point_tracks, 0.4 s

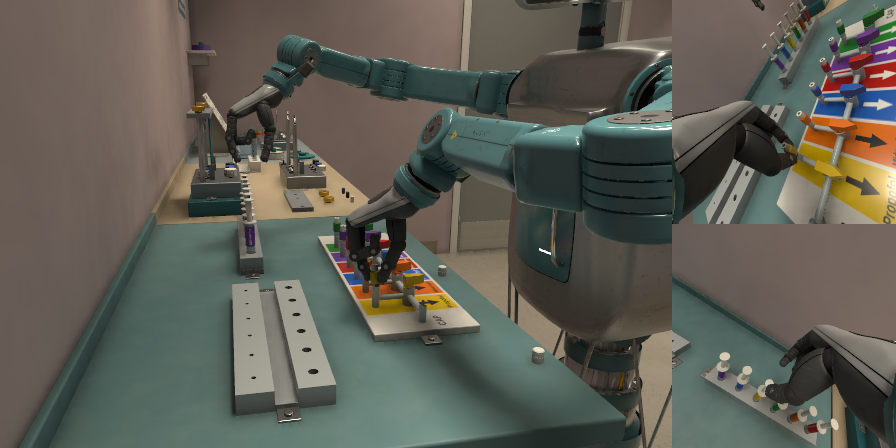R -162 -131 1018, 5 100 3, -98 5 -19, 21, tips 15 22 124, 15 72 125, 6 44 74. L 55 71 772, -1 96 27, 91 11 -39, 1, tips 14 -35 123, 18 -56 125, 7 -45 63. Base. Camera 335, 0 -96 -26
0: (246.5, 90.9, 1.015)
1: (260.6, 154.0, 1.022)
2: (238.8, 154.6, 1.014)
3: (0.015, 0.022, 0.124)
4: (0.015, 0.072, 0.125)
5: (0.006, 0.044, 0.074)
10: (375.3, 191.0, 0.740)
11: (380.0, 273.6, 0.768)
12: (366.4, 271.4, 0.776)
13: (0.014, -0.035, 0.123)
14: (0.018, -0.056, 0.125)
15: (0.007, -0.045, 0.063)
base: (0.000, 0.000, 0.000)

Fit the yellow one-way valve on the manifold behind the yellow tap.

0: (246.4, 90.9, 1.015)
1: (260.6, 154.0, 1.022)
2: (238.6, 154.6, 1.014)
3: (0.015, 0.022, 0.125)
5: (0.006, 0.044, 0.075)
10: (376.6, 200.7, 0.741)
11: (381.5, 282.8, 0.769)
12: (368.4, 280.7, 0.777)
13: (0.021, -0.068, 0.107)
14: (0.022, -0.024, 0.107)
15: (0.007, -0.044, 0.063)
